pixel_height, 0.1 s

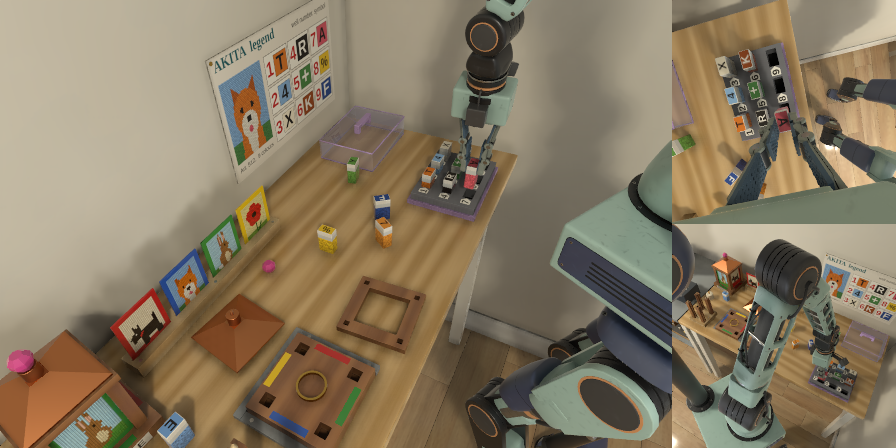R 242 525 736, 7 99 15, 89 1 -46, 19. Base. Camera 642, -4 68 74, 100 6 0

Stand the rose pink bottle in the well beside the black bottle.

R472167100501502500495 B500500500
